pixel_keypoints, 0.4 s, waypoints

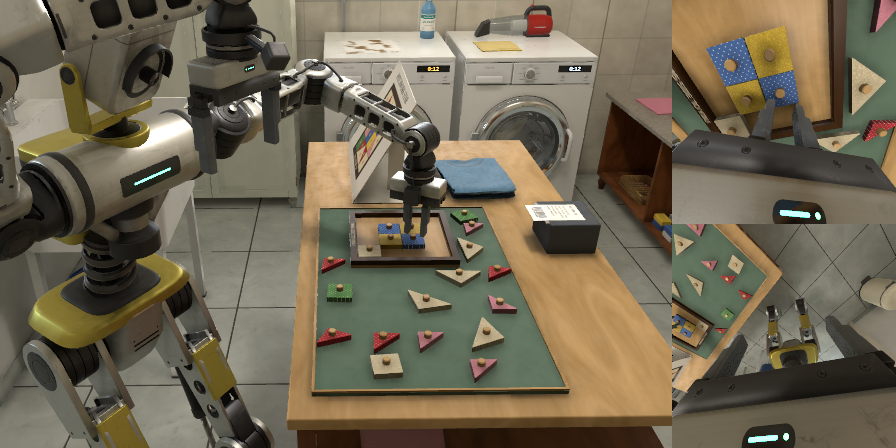R -122 -98 823, 1 88 48, -56 40 -72, 110. L 175 10 1409, 0 88 48, 90 21 -39, 25. Base. Camera 743, -1 -88 -48

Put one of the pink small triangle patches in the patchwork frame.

R397246500 L604471397611554403588548401 B500500500
